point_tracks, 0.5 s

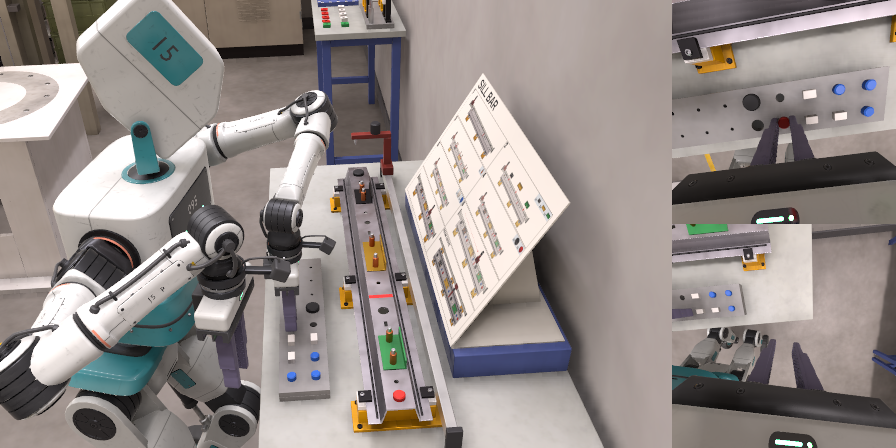R -155 228 1063, 3 84 55, -17 54 -82, 31. L -94 201 1420, 2 84 55, 6 55 -84, 20. Base. Camera 982, -3 -84 -55
0: (226.4, 310.1, 0.997)
1: (239.9, 357.8, 1.083)
2: (230.4, 381.1, 1.042)
10: (286.3, 273.8, 1.354)
11: (289.9, 326.1, 1.403)
12: (289.9, 313.2, 1.437)
base: (0.000, 0.000, 0.000)

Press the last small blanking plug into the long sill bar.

10: (287.6, 262.4, 1.347)
11: (291.2, 312.2, 1.404)
12: (291.2, 305.9, 1.421)
